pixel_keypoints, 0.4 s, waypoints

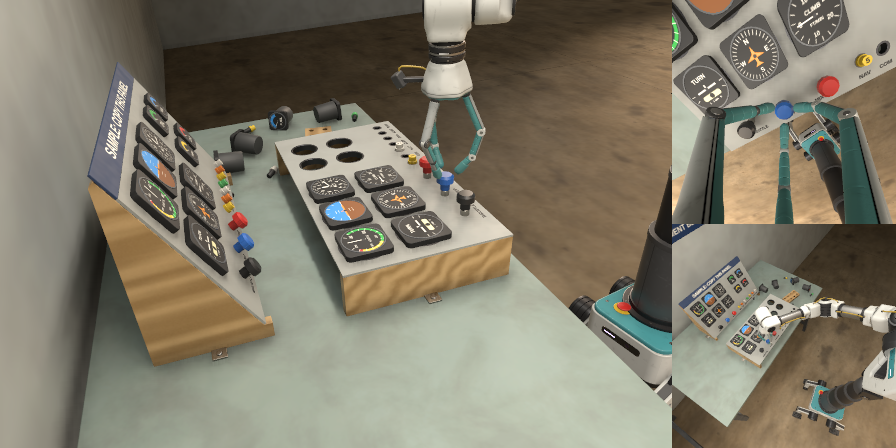R 205 -105 988, 10 83 54, 69 -45 57, 33, tips 0 -23 199, 20 12 199, -19 12 199. Base. Camera 1392, -8 -85 -53

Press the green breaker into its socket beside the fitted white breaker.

R609301484600404484617386487t500500501i500499500m499500500 B500500500
